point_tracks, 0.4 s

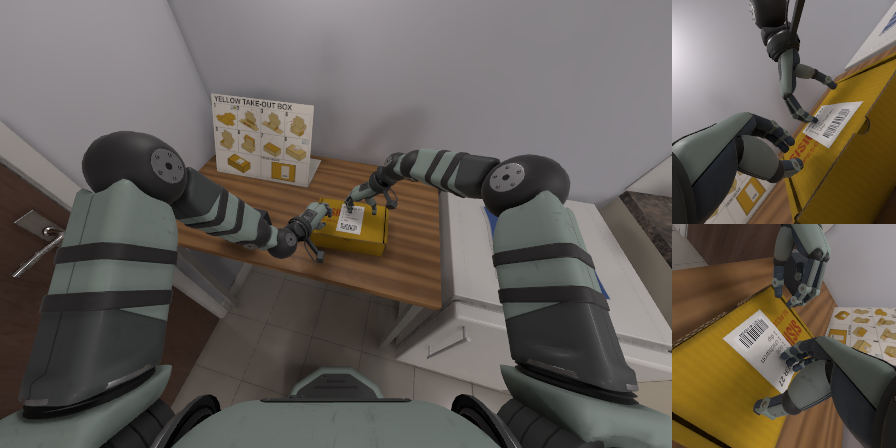R 84 -42 723, 14 60 79, -96 -13 26, 64, tips 13 1 105, 17 78 105, 3 78 105, -11 77 102. L -32 -14 682, 24 14 96, -40 92 -4, 18, tips 13 -24 104, 20 -54 105, 5 -55 106, -9 -34 55. Base. Head 0 52. Camera 635, 0 -62 -79
0: (359.2, 182.5, 0.628)
1: (374.1, 211.5, 0.712)
2: (348.5, 208.5, 0.734)
3: (0.013, 0.001, 0.105)
4: (0.017, 0.078, 0.105)
5: (0.003, 0.078, 0.105)
6: (-0.011, 0.077, 0.102)
10: (310.9, 210.4, 0.567)
11: (322.0, 224.0, 0.681)
12: (327.0, 212.5, 0.683)
13: (0.013, -0.024, 0.104)
14: (0.020, -0.054, 0.105)
15: (0.005, -0.055, 0.106)
16: (-0.009, -0.034, 0.055)
base: (0.000, 0.000, 0.000)
head: (-0.001, 0.900)

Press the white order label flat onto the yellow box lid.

0: (358.7, 183.2, 0.631)
1: (373.9, 212.1, 0.714)
2: (348.2, 209.2, 0.736)
4: (0.019, 0.078, 0.105)
5: (0.003, 0.078, 0.106)
6: (-0.010, 0.077, 0.103)
10: (307.7, 212.7, 0.585)
11: (319.7, 226.1, 0.698)
12: (325.0, 215.2, 0.699)
13: (0.013, -0.025, 0.104)
head: (-0.002, 0.897)
